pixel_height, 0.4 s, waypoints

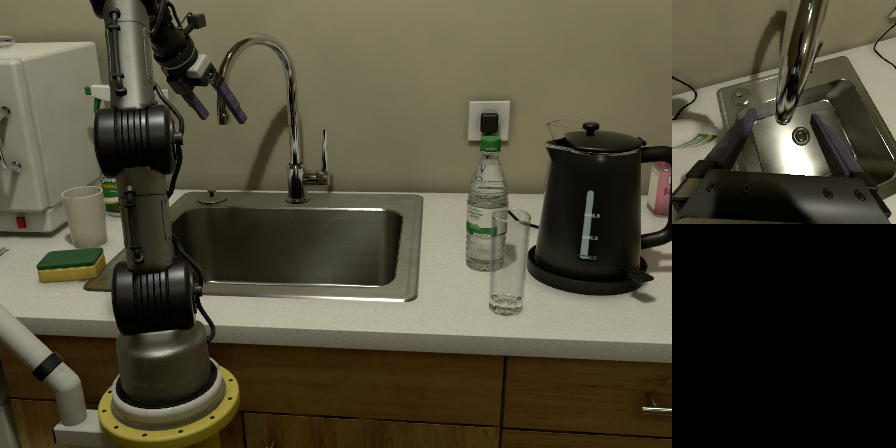R -219 248 1253, 32 78 54, 86 0 -52, 80. Camera 642, -1 35 94, 100 3 0

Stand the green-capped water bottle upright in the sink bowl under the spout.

R224110414500509500500
